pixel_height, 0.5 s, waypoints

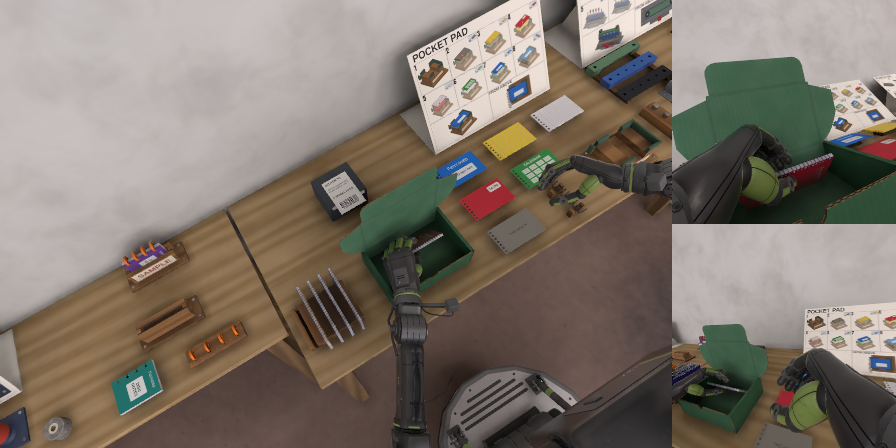R 348 868 495, -73 65 -21, -48 -26 84, 25, tips 15 27 125, 21 67 125, 4 67 125, -12 68 122, -28 69 109. L 51 1001 441, 26 64 73, 35 64 -68, 15, tips 15 -31 124, 21 -61 125, 4 -61 125, -13 -62 121, -27 -63 109. Base. Camera 1070, -13 88 46, 99 15 0

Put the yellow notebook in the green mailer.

R549192202502500499500t500500500i500500500m500501500r500500500l500500500 L418251079485500492499t500500500i500501500m500500500r500500500l500499500 B500499500
